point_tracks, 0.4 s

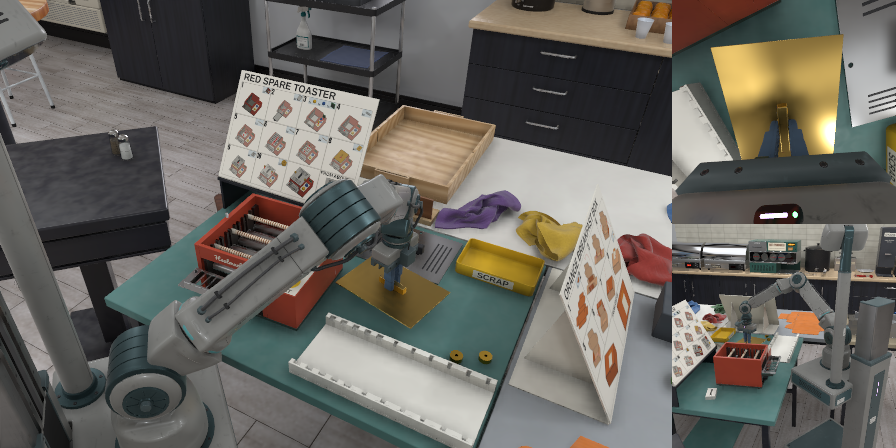R 129 134 1271, 0 81 58, 68 -43 60, 13. Base. Camera 913, 0 -82 -58
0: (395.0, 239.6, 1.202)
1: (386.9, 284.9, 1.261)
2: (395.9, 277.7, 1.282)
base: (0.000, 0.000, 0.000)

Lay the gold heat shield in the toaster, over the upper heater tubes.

0: (386.6, 203.4, 1.150)
1: (379.6, 251.7, 1.212)
2: (387.5, 246.6, 1.227)
